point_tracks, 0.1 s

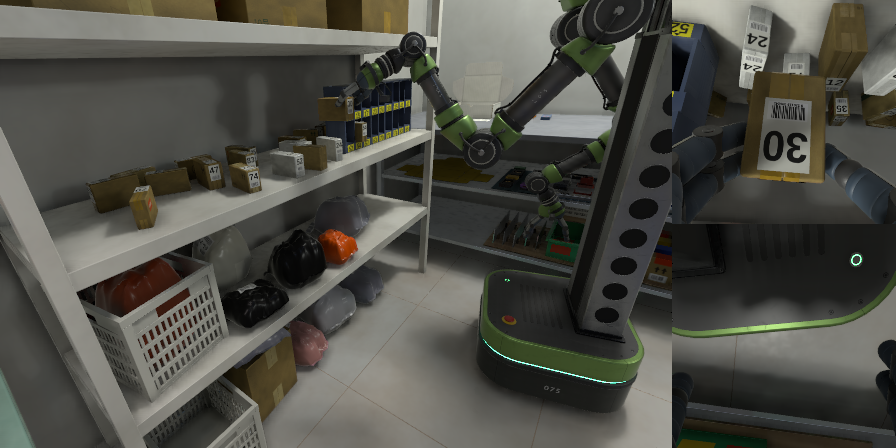R 863 49 1387, 6 91 41, -92 -12 38, 126, tips 0 -75 146, 12 74 147, -12 74 147. L 29 -379 1049, -62 37 69, -59 36 -73, 44, tips 0 31 145, 12 -31 146, -12 -31 147. Base. Camera 1114, -6 -91 -41
0: (550.8, 207.9, 1.338)
1: (565.7, 237.3, 1.360)
2: (524.7, 232.7, 1.415)
3: (0.000, -0.075, 0.146)
4: (0.012, 0.074, 0.147)
5: (-0.012, 0.074, 0.147)
10: (371.3, 74.9, 0.966)
11: (338.3, 101.9, 1.025)
12: (350.0, 100.0, 1.072)
13: (0.000, 0.031, 0.145)
14: (0.012, -0.031, 0.146)
15: (-0.012, -0.031, 0.147)
base: (0.000, 0.000, 0.000)

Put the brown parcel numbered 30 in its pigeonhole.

0: (550.8, 207.9, 1.338)
1: (565.7, 237.3, 1.359)
2: (524.7, 232.7, 1.415)
10: (388.3, 72.4, 1.017)
11: (357.4, 98.3, 1.081)
12: (365.5, 96.9, 1.117)
13: (0.000, 0.020, 0.143)
14: (0.012, -0.021, 0.144)
15: (-0.012, -0.021, 0.145)
